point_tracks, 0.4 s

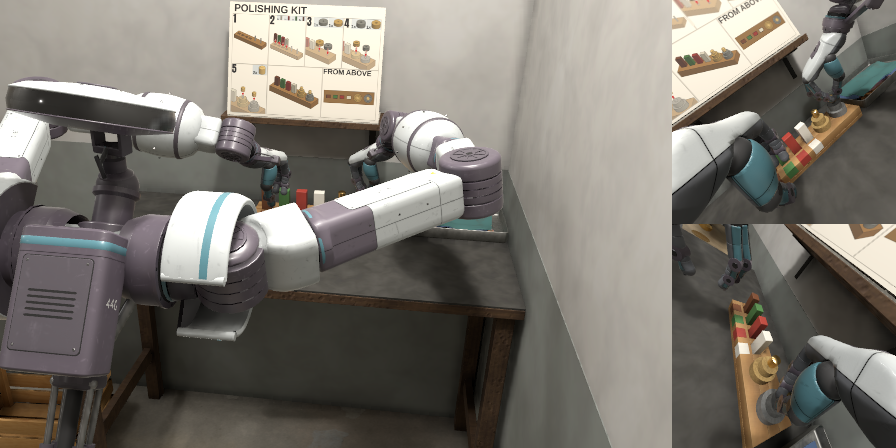R 84 -85 1767, 7 85 52, -65 -35 67, 1, tips 21 46 152, 28 57 150, 4 77 154. L -158 -78 1666, 5 80 60, -37 57 -73, 38, tips 22 -29 153, 29 -87 155, 5 -87 154. Base. Camera 1582, 3 -90 -43
0: (363.0, 153.7, 1.705)
1: (367.5, 193.9, 1.760)
2: (362.3, 191.5, 1.774)
3: (0.021, 0.046, 0.152)
4: (0.028, 0.057, 0.150)
5: (0.004, 0.077, 0.154)
10: (270.1, 154.0, 1.594)
11: (270.4, 199.3, 1.645)
12: (279.9, 187.5, 1.687)
13: (0.022, -0.029, 0.153)
14: (0.029, -0.087, 0.155)
15: (0.005, -0.087, 0.154)
base: (0.000, 0.000, 0.000)

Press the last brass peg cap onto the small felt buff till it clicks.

0: (363.8, 158.4, 1.715)
1: (368.1, 198.4, 1.769)
2: (363.2, 196.1, 1.782)
3: (0.026, 0.080, 0.136)
4: (0.029, 0.044, 0.143)
5: (0.006, 0.060, 0.148)
10: (270.7, 154.4, 1.597)
11: (270.9, 199.6, 1.648)
12: (280.3, 187.9, 1.690)
15: (0.005, -0.088, 0.154)
